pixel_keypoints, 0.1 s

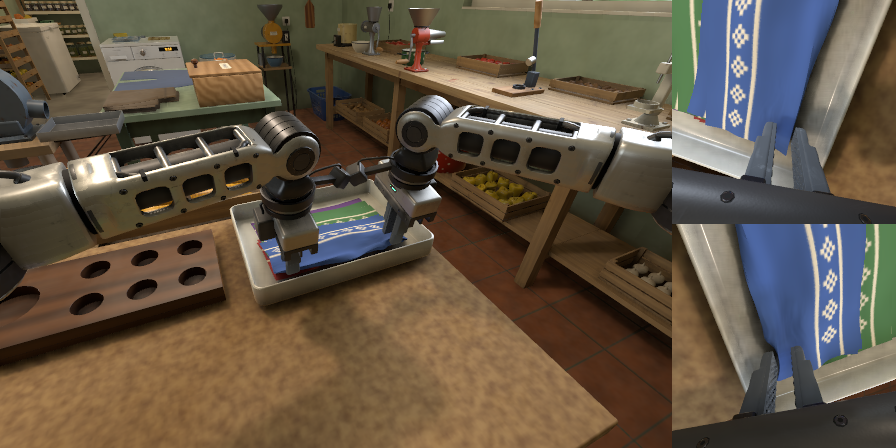R 100 14 574, -8 70 71, -39 -68 62, 16. L -73 57 513, -8 69 72, 39 68 -62, 17. Base. Head -12 35. Camera 1163, 0 -82 -57

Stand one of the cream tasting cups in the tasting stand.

R573418475 L452457471457558476450532477 B500500500 E501500
